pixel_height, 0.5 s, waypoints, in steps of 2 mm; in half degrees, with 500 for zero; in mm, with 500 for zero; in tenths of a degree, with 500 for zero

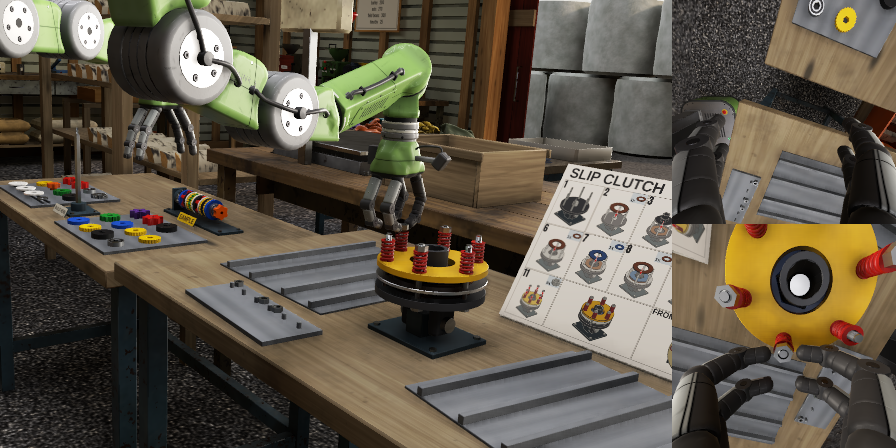R 109 273 1192, 0 100 0, -55 0 -83, 24, tips 18 -20 131, 18 20 131, -18 19 131, -18 -20 131. L -358 215 1568, 0 100 0, 56 0 83, 126, tips 19 74 147, 18 -74 147, -18 -74 146, -18 74 147. Base. Camera 1250, 1 22 98, 100 -6 0

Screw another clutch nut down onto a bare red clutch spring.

R392231489499374500501t500500500i500500500m500500500r500501500 L161150517t500499501i500501500m500500500r500501499 B500500500
